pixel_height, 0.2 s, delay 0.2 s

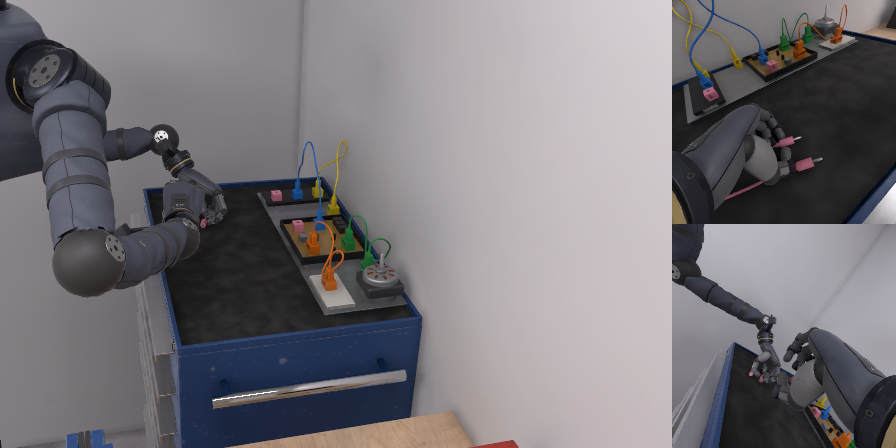R -276 717 1445, -9 67 74, -9 -74 67, 8, tips 18 30 106, 18 64 108, 6 44 74, -10 40 66, -21 39 59. L -253 844 1636, 1 87 -49, -100 0 -2, 5, tips 18 -32 107, 18 -61 108, 6 -43 74, -10 -40 66, -21 -39 60. Base. Camera 841, 3 45 89, 100 -6 0

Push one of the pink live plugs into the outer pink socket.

R176211124500500500501t500500500i500500500m500500500r500500500l500500500 L203225000500500500495t499495500i501508500m500500500r500500500l500500500 B500500500
